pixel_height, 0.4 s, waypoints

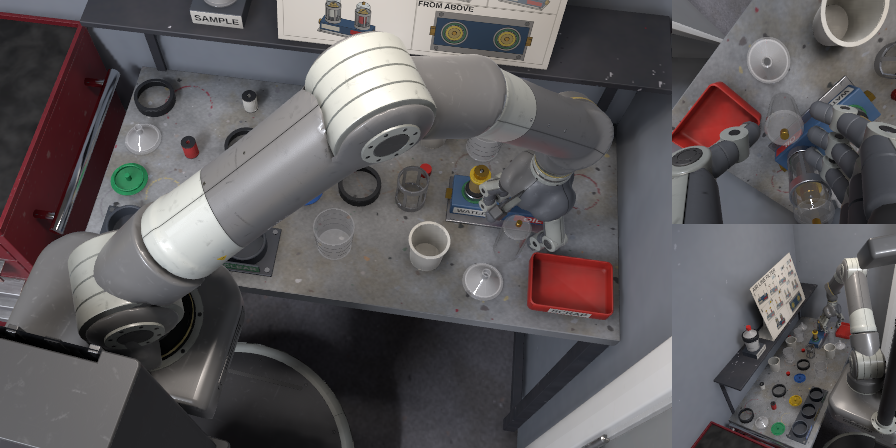R 295 1085 542, -3 100 2, -54 -3 84, 54, tips 0 -39 176, 30 36 178, 0 38 178, -30 37 178. Base. Camera 1199, -1 90 45, 100 1 0

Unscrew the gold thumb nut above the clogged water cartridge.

R504180162502527500485t500507500i500496500m500492500r500494500 B500500499
